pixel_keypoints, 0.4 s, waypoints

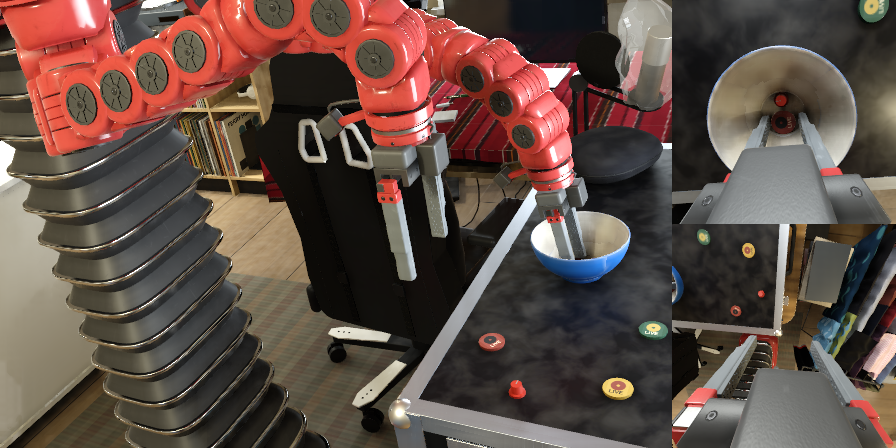R 98 26 865, 20 86 46, -48 50 -72, 80. L 381 55 1229, 35 87 36, -49 49 -72, 41. Camera 939, -20 -86 -46

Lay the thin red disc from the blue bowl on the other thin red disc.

R569388500603499500568569500 L718455501732566505741540500
